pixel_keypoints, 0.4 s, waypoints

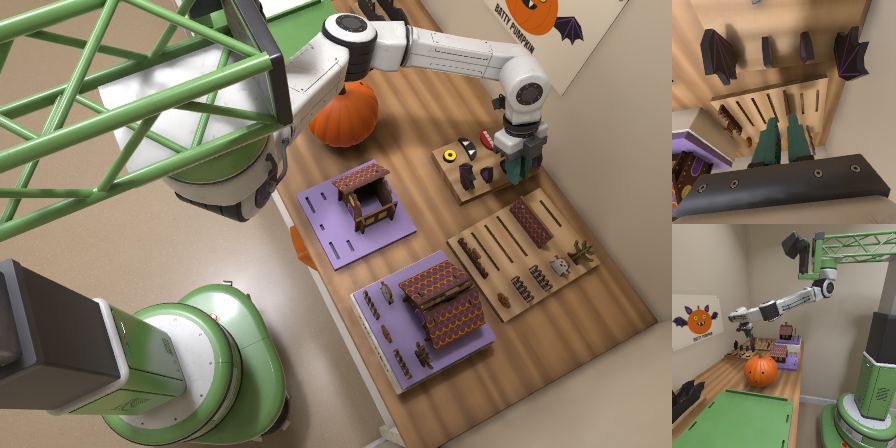R 390 -107 1045, 21 67 72, 87 -46 17, 15. Base. Camera 1076, 0 -37 -93

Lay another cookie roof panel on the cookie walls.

R681392551672458546684448546
